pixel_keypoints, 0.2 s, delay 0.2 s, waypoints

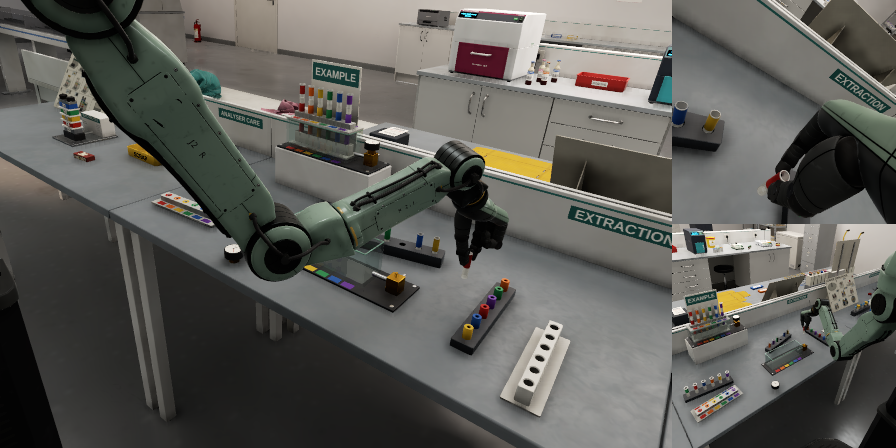R 282 66 1002, -5 89 45, 78 -25 58, 0, tips 19 42 149, 21 71 150, 8 53 85, -13 49 75. Base. Camera 587, 5 -89 -45

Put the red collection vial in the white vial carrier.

R673457435658541441662538437t500503500i500498499m500500500r500500500 B501500500
